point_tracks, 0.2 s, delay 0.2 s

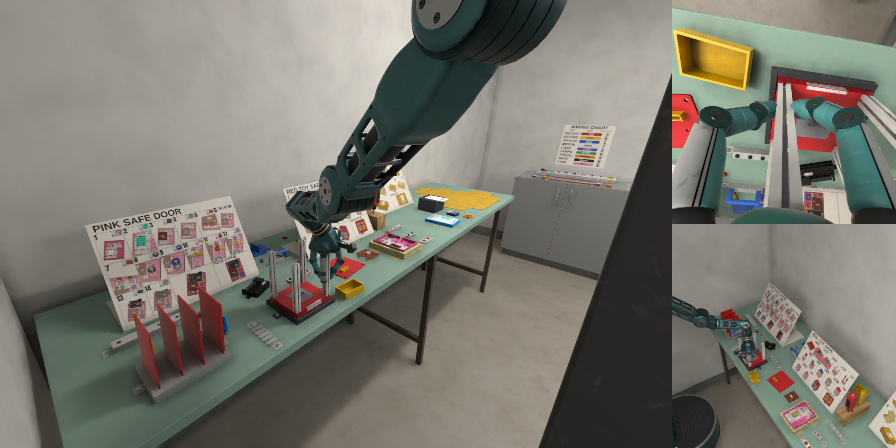R -34 159 920, -2 93 36, -90 14 -41, 10, tips 0 -15 150, 14 8 151, -8 5 150. Base. Camera 559, 1 -94 -35
0: (324.2, 239.2, 0.878)
1: (328.4, 274.6, 0.927)
2: (319.3, 276.7, 0.914)
3: (0.000, -0.015, 0.150)
4: (0.014, 0.008, 0.151)
5: (-0.008, 0.005, 0.150)
base: (0.000, 0.000, 0.000)

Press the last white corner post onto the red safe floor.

0: (324.8, 240.5, 0.877)
1: (327.5, 276.3, 0.923)
2: (321.4, 277.7, 0.915)
3: (0.000, -0.013, 0.149)
4: (0.012, 0.006, 0.150)
5: (-0.008, 0.004, 0.150)
